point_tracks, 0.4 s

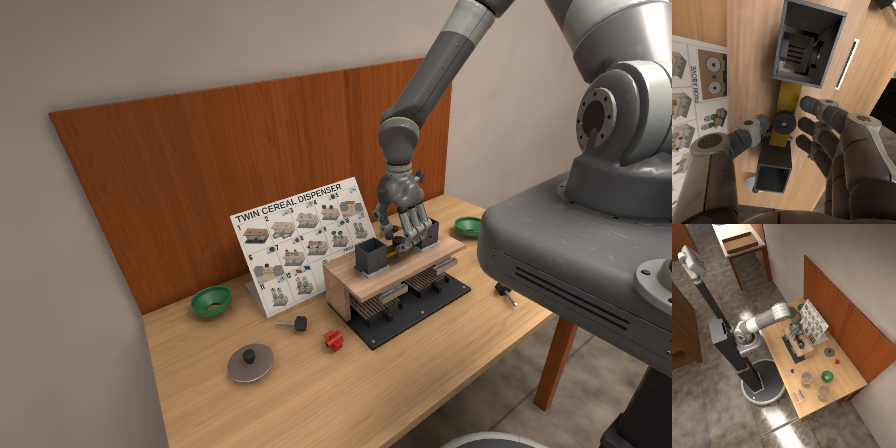R 163 34 902, 8 87 48, 66 31 -68, 38, tips 0 -32 176, 30 29 178, 0 30 178, -30 29 178. Base. Camera 678, -8 -87 -48
0: (397.5, 194.0, 0.844)
1: (388.8, 232.3, 0.921)
2: (406.3, 239.7, 0.882)
3: (0.000, -0.032, 0.176)
4: (0.030, 0.029, 0.178)
5: (0.000, 0.030, 0.178)
6: (-0.030, 0.029, 0.178)
base: (0.000, 0.000, 0.000)

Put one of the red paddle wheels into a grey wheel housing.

0: (397.5, 193.9, 0.843)
1: (390.3, 232.8, 0.918)
2: (404.7, 239.0, 0.885)
3: (0.000, -0.028, 0.176)
4: (0.030, 0.025, 0.178)
5: (0.000, 0.023, 0.178)
6: (-0.030, 0.024, 0.178)
